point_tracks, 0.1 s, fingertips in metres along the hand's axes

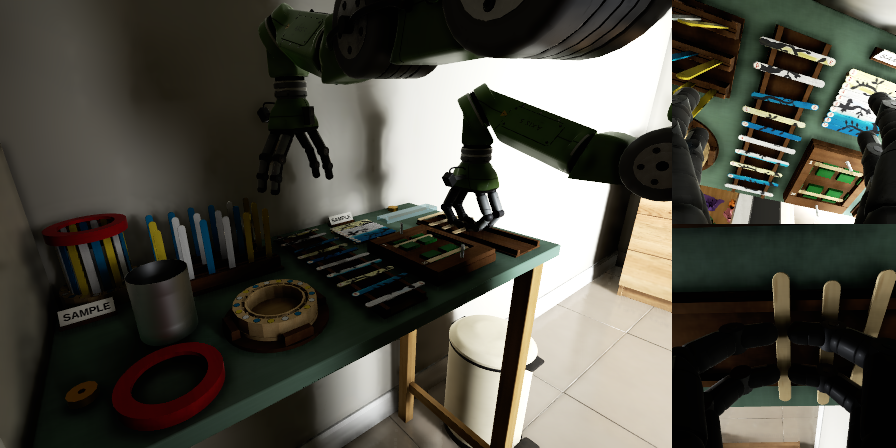R 295 11 758, 4 94 32, -56 -25 79, 6, tips 18 -11 130, 18 11 130, -18 10 131, -18 -11 131. L -75 -88 674, 4 94 33, 63 -28 73, 126, tips 18 74 147, 18 -74 147, -18 -74 147, -18 74 147. Base. Camera 280, -4 -94 -33
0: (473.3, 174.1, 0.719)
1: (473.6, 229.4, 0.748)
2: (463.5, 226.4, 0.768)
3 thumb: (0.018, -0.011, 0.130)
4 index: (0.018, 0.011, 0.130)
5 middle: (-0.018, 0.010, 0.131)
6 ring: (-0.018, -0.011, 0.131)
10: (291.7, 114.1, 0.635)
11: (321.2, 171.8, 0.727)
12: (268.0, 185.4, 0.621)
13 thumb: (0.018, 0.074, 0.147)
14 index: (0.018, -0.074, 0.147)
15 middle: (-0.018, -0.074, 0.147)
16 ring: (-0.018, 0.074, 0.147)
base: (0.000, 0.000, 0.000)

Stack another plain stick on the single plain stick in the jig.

0: (473.6, 170.7, 0.717)
1: (472.8, 226.0, 0.747)
2: (464.9, 223.7, 0.763)
3 thumb: (0.018, -0.009, 0.129)
4 index: (0.018, 0.006, 0.127)
5 middle: (-0.018, 0.006, 0.128)
6 ring: (-0.018, -0.006, 0.127)
10: (291.7, 114.1, 0.635)
11: (321.2, 171.8, 0.727)
12: (268.1, 185.4, 0.621)
